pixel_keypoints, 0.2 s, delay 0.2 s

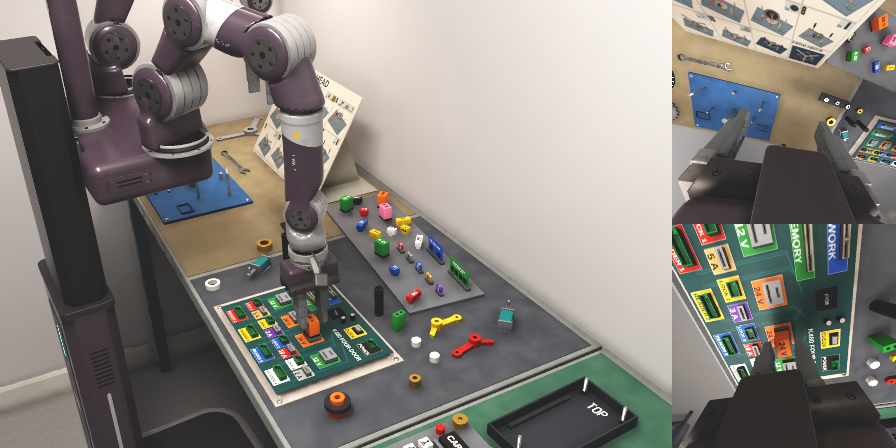R -44 170 1329, 3 87 48, 90 -24 37, 31. L -176 -318 1751, 3 88 48, 51 40 -76, 94. Base. Camera 846, -3 -88 -48

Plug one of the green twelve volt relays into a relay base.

R487507525477595523503582526 L423230500437313500417294500 B500500500
